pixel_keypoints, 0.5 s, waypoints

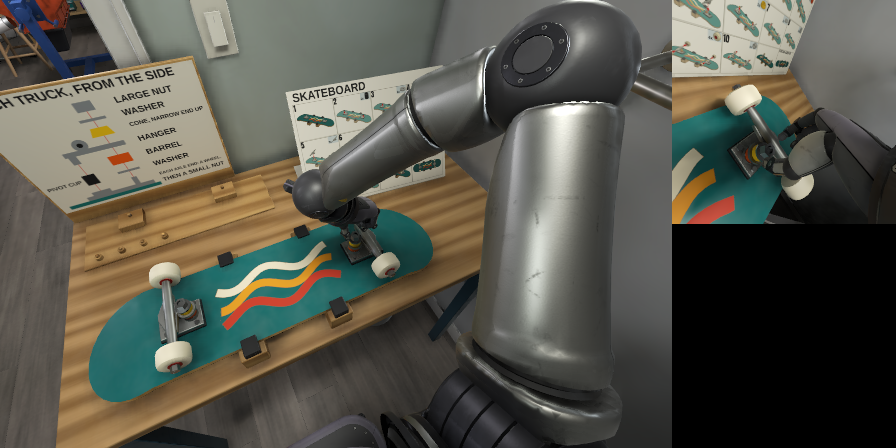R 41 12 619, 0 62 79, 80 -47 37, 18, tips 13 18 104, 13 61 105, 5 36 62, -8 34 55. Base. Head -25 52. Camera 636, 0 -62 -79

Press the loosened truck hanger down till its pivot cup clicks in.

R534431465519499479537496463t500500500i500500500m500501500r500500499 B500500500
